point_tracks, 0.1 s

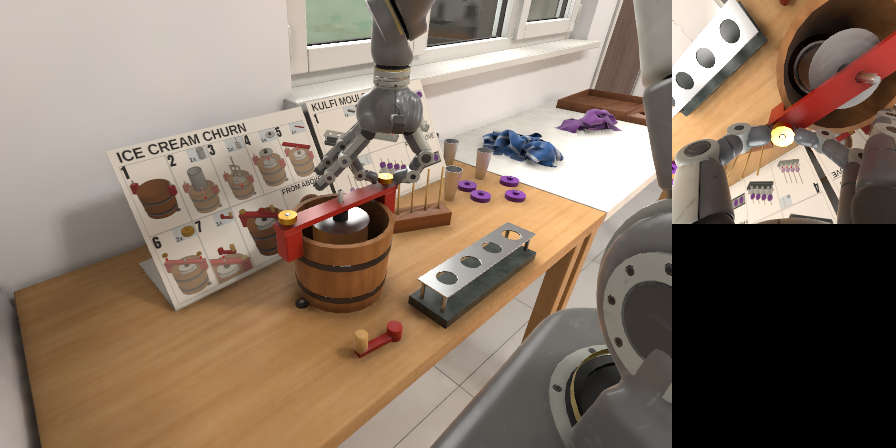R 92 -81 735, 0 85 52, -100 -1 2, 26, tips 0 -27 158, 30 120 161, 0 22 159, -30 123 159. Camera 503, -1 -85 -52
0: (387.8, 117.2, 0.672)
1: (395.6, 180.4, 0.734)
2: (371.3, 180.3, 0.735)
3: (0.000, -0.027, 0.158)
4: (0.030, 0.120, 0.161)
5: (0.000, 0.022, 0.159)
6: (-0.030, 0.123, 0.159)

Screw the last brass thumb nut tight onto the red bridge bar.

0: (387.6, 117.2, 0.672)
1: (391.1, 180.8, 0.734)
2: (375.5, 179.9, 0.737)
3: (0.000, -0.018, 0.153)
4: (0.030, 0.113, 0.167)
5: (0.000, 0.006, 0.151)
6: (-0.030, 0.115, 0.164)
